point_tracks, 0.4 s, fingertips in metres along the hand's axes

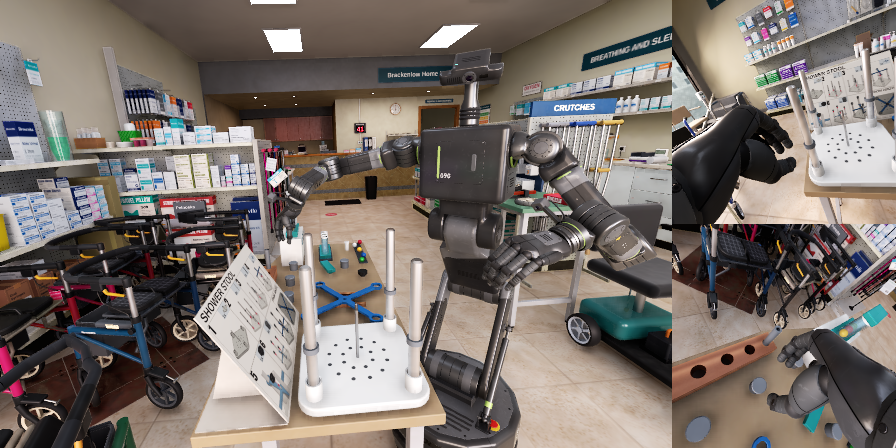R -195 58 1150, 1 99 16, -60 -12 79, 46, tips 15 16 125, 24 77 126, 7 77 125, -10 40 66, -21 39 59. L 324 109 618, -51 78 35, 81 30 51, 11, tips 15 -34 125, 21 -60 125, 4 -60 125, -12 -61 122, -28 -63 110. Base. Camera 552, -4 -96 -26
0: (282.7, 207.0, 1.130)
1: (288.0, 239.7, 1.124)
2: (280.0, 236.8, 1.176)
3 thumb: (0.015, 0.016, 0.125)
4 index: (0.024, 0.077, 0.126)
5 middle: (0.007, 0.077, 0.125)
6 ring: (-0.010, 0.040, 0.066)
7 little: (-0.021, 0.039, 0.059)
10: (536.7, 231.1, 0.576)
11: (496.9, 277.8, 0.626)
12: (488.7, 274.6, 0.610)
13 thumb: (0.015, -0.034, 0.125)
14 index: (0.021, -0.060, 0.125)
15 middle: (0.004, -0.060, 0.125)
16 ring: (-0.012, -0.061, 0.122)
17 little: (-0.028, -0.063, 0.110)
base: (0.000, 0.000, 0.000)

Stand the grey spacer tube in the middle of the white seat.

0: (265.4, 206.1, 1.189)
1: (269.6, 237.4, 1.188)
2: (266.5, 233.3, 1.248)
4 index: (0.023, 0.078, 0.126)
6 ring: (-0.010, 0.041, 0.066)
7 little: (-0.022, 0.039, 0.059)
10: (536.7, 231.1, 0.576)
11: (497.0, 277.8, 0.626)
12: (488.6, 274.6, 0.610)
13 thumb: (0.015, -0.033, 0.125)
14 index: (0.021, -0.060, 0.126)
16 ring: (-0.012, -0.062, 0.122)
